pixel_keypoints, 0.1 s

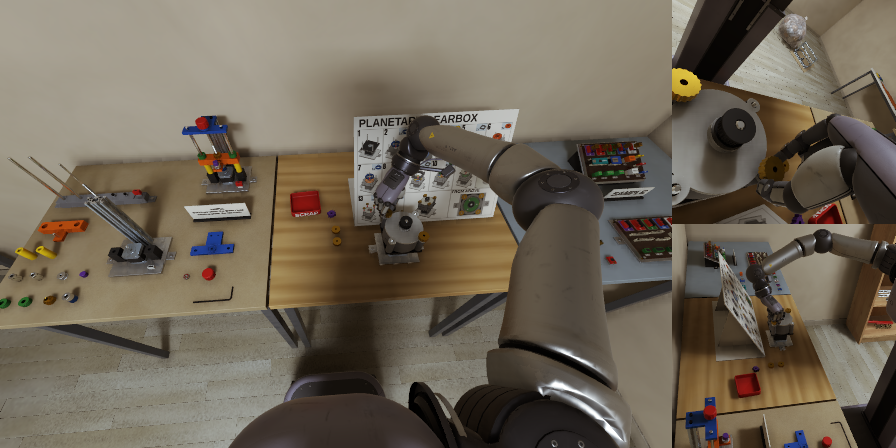R 128 -30 672, 1 55 84, -70 60 -38, 11, tips 12 23 104, 13 55 106, 6 37 53, -9 36 47. Base. Camera 669, 0 -55 -83

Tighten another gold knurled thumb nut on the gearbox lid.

R559432501555480492547481508t503511498i501490497m500500501r500500500 B500500500
